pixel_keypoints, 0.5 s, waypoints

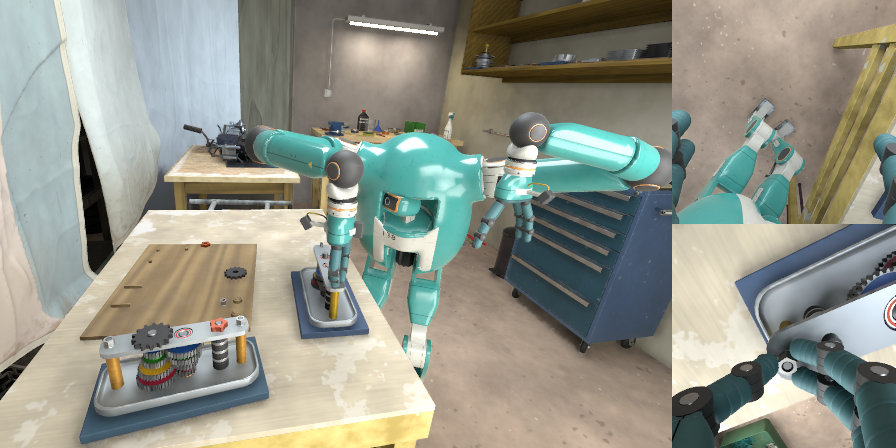R 0 115 746, -7 93 35, 17 -33 93, 8, tips 0 -12 146, 12 12 147, -12 13 146. L 373 31 791, -7 93 36, -90 10 -43, 126, tips 0 75 145, 12 -74 147, -12 -74 147. Base. Camera 503, 7 -93 -36

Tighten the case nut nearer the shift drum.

R503501500498583505500576495t500511495i500490497m500491497 L677442500
